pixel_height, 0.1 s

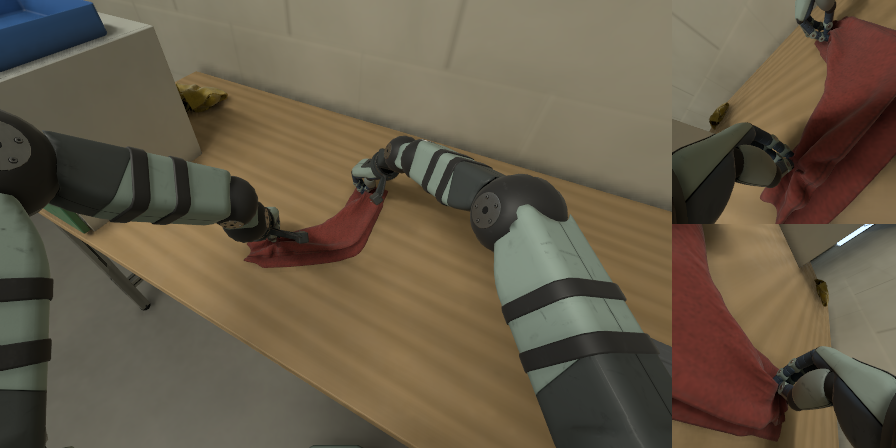R 77 544 583, 16 97 16, -73 1 68, 0, tips 10 45 99, 18 47 105, 3 50 106, -10 43 102. L -133 542 426, 0 100 1, 6 1 -100, 0, tips 11 -42 101, 17 -49 106, 1 -48 105, -11 -42 102. Base. Head 0 49. Camera 564, 0 75 66, 100 0 0

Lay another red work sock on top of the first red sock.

R366190020500500500500t507522486i498481490m501487494r500500500 L274241021t507475484i499523489m503512494r500500500
